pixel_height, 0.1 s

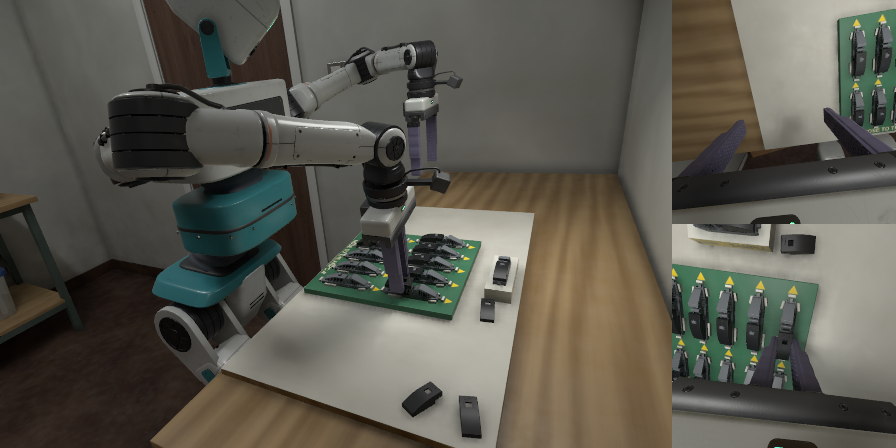R 70 370 617, 8 98 16, -46 17 -87, 21. L 199 262 1002, 0 100 0, -47 0 -88, 128. Base. Camera 426, -5 37 93, 99 12 0

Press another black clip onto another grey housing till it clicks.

R399278057500500500479 L424162164500500500501 B500500500
